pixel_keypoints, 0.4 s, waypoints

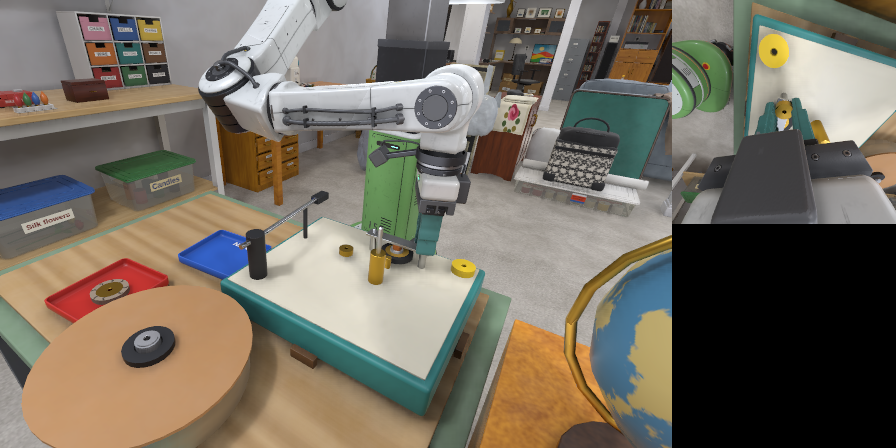R 144 29 568, -3 88 48, -14 47 -87, 24. Base. Camera 1208, 4 -88 -47

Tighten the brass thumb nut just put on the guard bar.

R601419499573513499604536499 B500500500
